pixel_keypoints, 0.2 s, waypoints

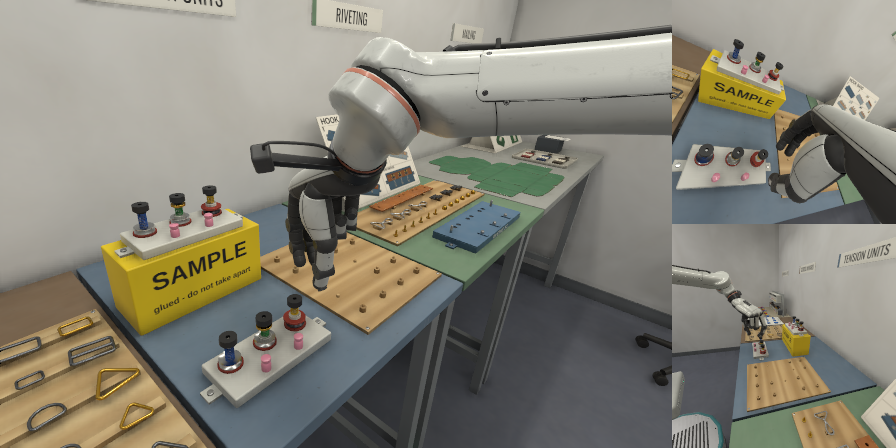R -34 62 560, -5 90 43, -35 -42 84, 44, tips 21 34 177, 33 99 178, 9 99 178, -14 57 94, -30 56 84. Camera 441, 5 -91 -42

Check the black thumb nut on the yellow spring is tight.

R483441486488574481473540488t501499500i500500500r500500500l500500498
